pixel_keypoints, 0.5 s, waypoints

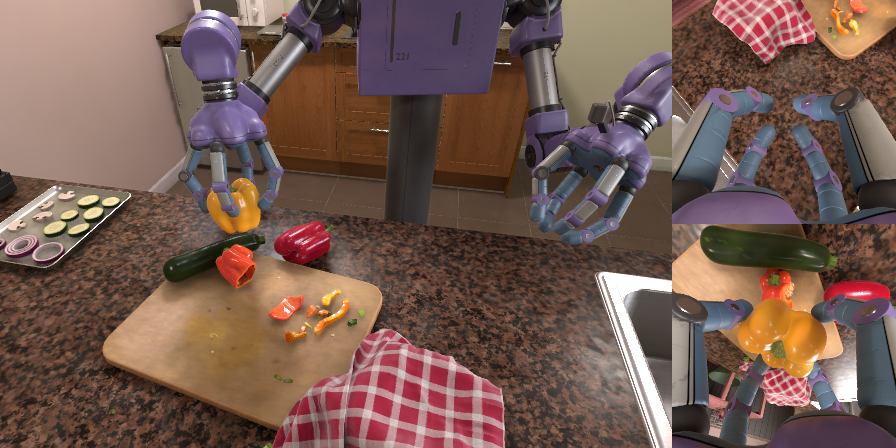R -178 -40 799, 9 94 33, 99 -5 -11, 85, tips 0 -61 178, 56 0 178, 0 44 178, -34 0 178. L 356 -1 708, -59 80 7, -80 -59 3, 39, tips 0 29 179, 30 0 179, 0 -30 179, -30 0 179. Camera 618, -2 -81 -59

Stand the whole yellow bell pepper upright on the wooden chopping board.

R395477244370582280430587296t500510498i485500496m500486495r512500495 L763407500701480500733515500t500500500i500500500m500500500r500500500
